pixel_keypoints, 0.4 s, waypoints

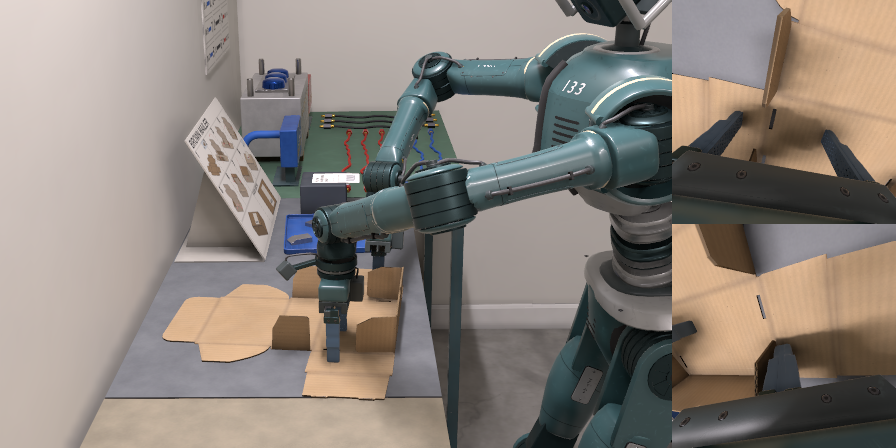R 78 121 1755, -5 100 7, 11 -6 99, 0. L 2 195 1569, 1 94 34, 11 -34 93, 105. Base. Camera 727, -2 -94 -34

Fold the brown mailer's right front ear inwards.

R542516460545613469545607472 L499580502504652502496702502 B500500500
